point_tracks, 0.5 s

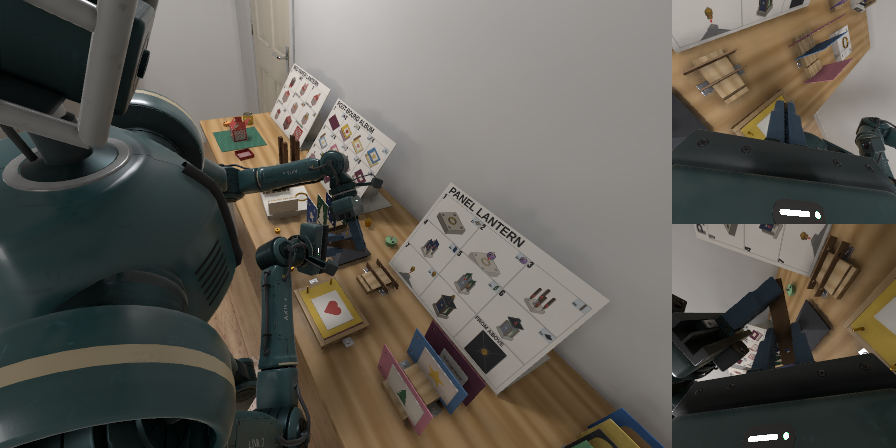R 5 49 781, 59 -6 80, -9 99 14, 21. L 61 51 771, 31 95 3, -28 12 -95, 2. Base. Camera 714, 7 -75 -66
0: (304.8, 248.7, 0.685)
1: (337.6, 234.6, 0.779)
2: (336.1, 250.7, 0.784)
10: (344.7, 197.5, 0.767)
11: (358.6, 244.7, 0.760)
12: (360.4, 243.0, 0.781)
base: (0.000, 0.000, 0.000)

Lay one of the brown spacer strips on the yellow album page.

0: (304.7, 249.0, 0.685)
1: (337.1, 239.0, 0.780)
2: (336.4, 246.9, 0.783)
10: (344.8, 197.4, 0.767)
11: (357.9, 245.4, 0.750)
12: (361.3, 242.2, 0.791)
